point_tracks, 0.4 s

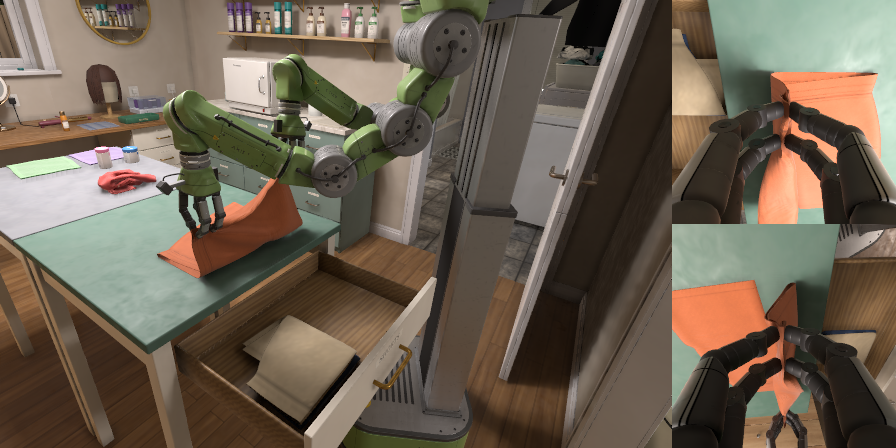R -137 -150 1021, -8 96 28, 83 22 -51, 0, tips 18 -10 146, 18 6 147, -18 7 147, -18 -9 147. L -300 10 833, -5 89 45, -82 -29 49, 0, tips 19 8 146, 18 -6 147, -18 -8 146, -18 7 147. Base. Camera 653, 5 -89 -45
0: (287.7, 124.7, 0.987)
1: (283.0, 168.5, 1.026)
2: (288.6, 169.6, 1.016)
3: (0.018, -0.010, 0.146)
4: (0.018, 0.006, 0.147)
5: (-0.018, 0.007, 0.147)
6: (-0.018, -0.009, 0.147)
10: (196.7, 177.6, 0.779)
11: (200.2, 226.3, 0.838)
12: (205.9, 228.9, 0.828)
13: (0.019, 0.008, 0.146)
14: (0.018, -0.006, 0.147)
15: (-0.018, -0.008, 0.146)
16: (-0.018, 0.007, 0.147)
base: (0.000, 0.000, 0.000)

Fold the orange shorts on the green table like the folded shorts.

0: (270.7, 123.5, 1.016)
1: (268.4, 166.6, 1.053)
2: (273.7, 167.3, 1.043)
3: (0.018, 0.021, 0.126)
4: (0.018, -0.037, 0.112)
5: (-0.018, -0.036, 0.113)
6: (-0.018, 0.036, 0.113)
10: (188.3, 176.2, 0.794)
11: (191.9, 224.1, 0.853)
12: (197.7, 226.6, 0.844)
13: (0.019, -0.023, 0.126)
14: (0.018, 0.037, 0.112)
15: (-0.018, 0.033, 0.115)
16: (-0.018, -0.035, 0.114)
